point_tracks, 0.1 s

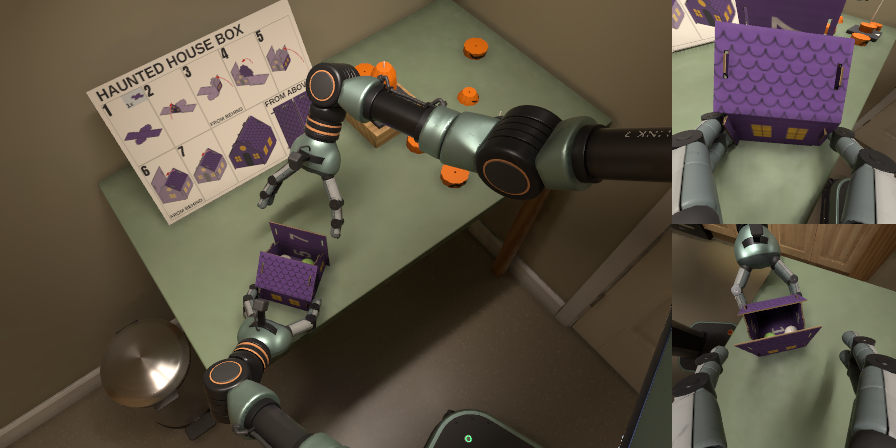R -63 -17 936, -26 87 41, -88 -38 26, 126, tips 0 -72 145, 12 71 147, -12 71 146. L -87 138 968, 29 -46 84, 95 20 -22, 93, tips 0 52 147, 12 -59 147, -12 -59 147. Base. Camera 931, -4 -50 -86
0: (315.8, 150.7, 0.887)
1: (335.8, 229.1, 0.917)
2: (264.8, 198.1, 0.955)
3: (0.000, -0.072, 0.145)
4: (0.012, 0.071, 0.147)
5: (-0.012, 0.071, 0.146)
10: (261.1, 339.7, 0.867)
11: (316.7, 305.1, 0.955)
12: (259.4, 291.0, 0.981)
13: (0.000, 0.052, 0.147)
14: (0.012, -0.059, 0.147)
15: (-0.012, -0.059, 0.147)
base: (0.000, 0.000, 0.000)

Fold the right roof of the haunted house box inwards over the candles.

0: (336.0, 160.3, 0.893)
1: (356.3, 237.7, 0.923)
2: (284.7, 207.5, 0.962)
3: (0.000, -0.072, 0.146)
10: (261.1, 339.9, 0.867)
11: (313.0, 304.2, 0.957)
12: (263.2, 292.1, 0.979)
13: (0.000, 0.035, 0.146)
14: (0.012, -0.051, 0.148)
15: (-0.012, -0.037, 0.148)
